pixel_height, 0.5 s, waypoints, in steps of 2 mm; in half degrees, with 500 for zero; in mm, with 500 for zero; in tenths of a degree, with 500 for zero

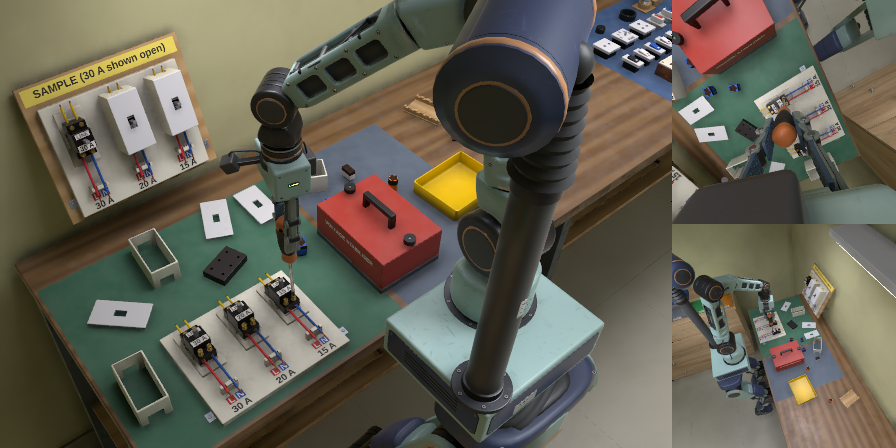R -77 900 863, 0 100 0, 40 0 -92, 32. Base. Camera 1920, 0 71 70, 100 -1 0

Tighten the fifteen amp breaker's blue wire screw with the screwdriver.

R286230513500442500468 B500500500
